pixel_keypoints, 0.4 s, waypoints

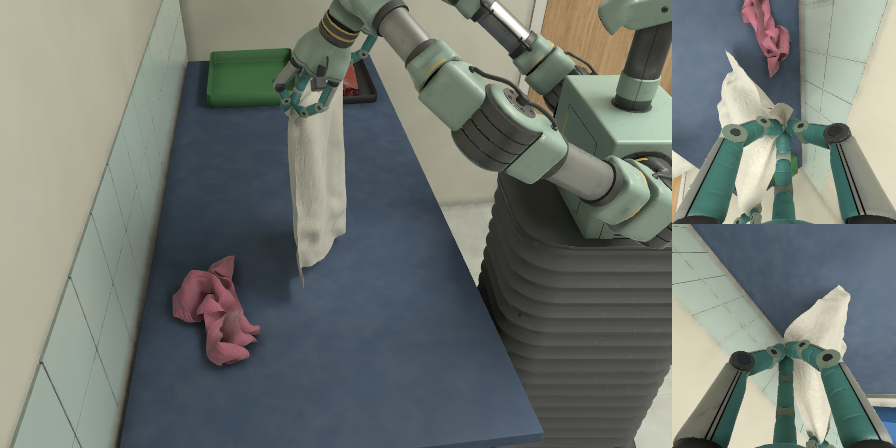R 1 -332 1179, -48 59 65, 32 81 -49, 0, tips 0 -4 146, 8 4 146, -7 7 146. L -74 -200 1003, -48 58 65, -80 2 -60, 2, tips 0 10 144, 7 -4 143, -7 -5 143. Base. Camera 874, 0 -80 -61

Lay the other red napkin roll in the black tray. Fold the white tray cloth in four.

R519176535481227540492263523t500533473i461479460m537475460 L478240537439315533447317531t500487492i484510489m517511487 B500500500
